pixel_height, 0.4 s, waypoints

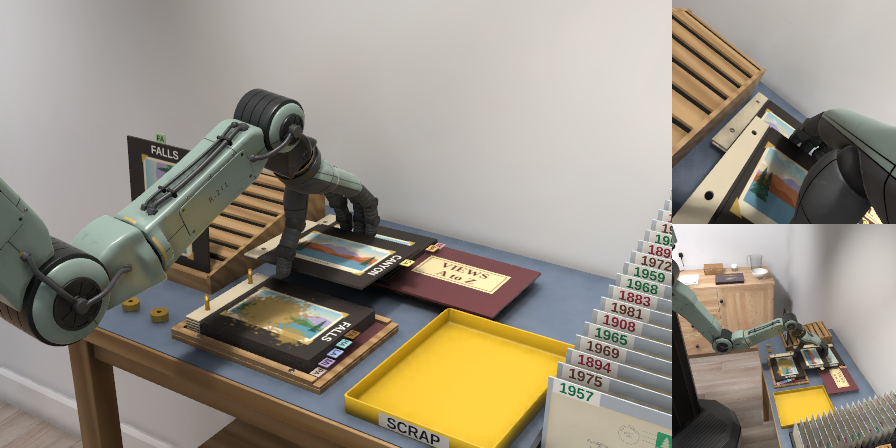R -33 605 1269, 1 100 1, 57 -1 82, 115, tips 20 -27 140, 27 138 142, 5 138 143, -16 137 139. Base. Camera 666, -1 41 91, 100 2 0

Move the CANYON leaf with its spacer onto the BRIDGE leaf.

R339235045501500498500t497503500i500491503m500495502r501497501 B500500500
